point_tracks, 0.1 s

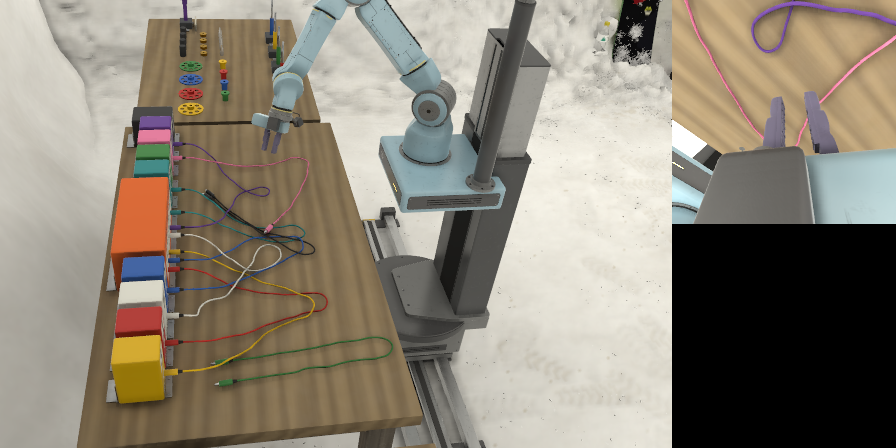R -185 -220 1945, -25 93 25, -90 -32 30, 21. Base. Camera 1138, 7 -78 -62
0: (281.1, 107.7, 1.915)
1: (277.9, 149.8, 1.939)
2: (265.6, 145.8, 1.951)
base: (0.000, 0.000, 0.000)

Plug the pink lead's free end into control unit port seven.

0: (281.1, 107.8, 1.914)
1: (277.8, 149.9, 1.939)
2: (265.6, 145.9, 1.951)
base: (0.000, 0.050, 0.000)
